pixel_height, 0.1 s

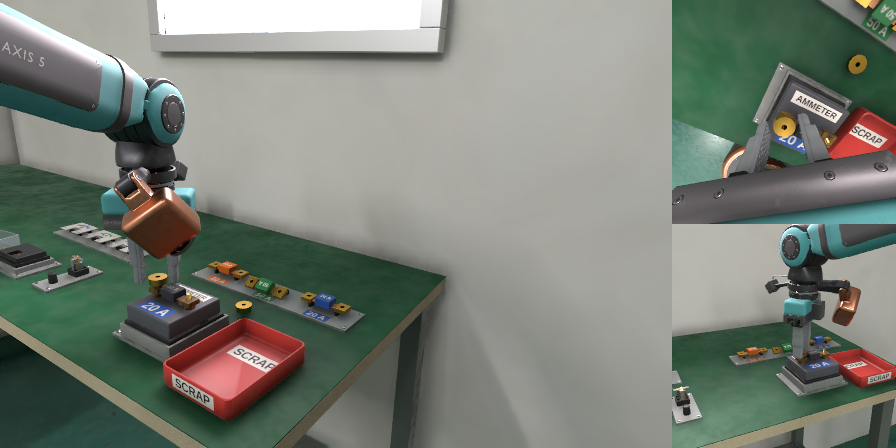R -244 272 585, 0 100 0, 99 0 13, 35. Camera 359, 1 31 95, 100 -4 0

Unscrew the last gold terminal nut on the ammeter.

R157273087500500500465
